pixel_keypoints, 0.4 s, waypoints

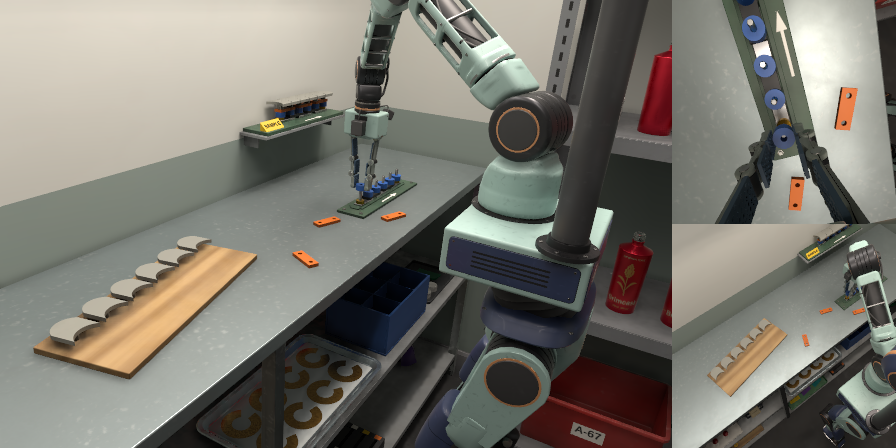R 67 -113 1468, -6 92 38, 86 24 -45, 26. Base. Camera 531, 6 -92 -38

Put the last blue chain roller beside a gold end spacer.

R527378506518442504530447507 B500500500
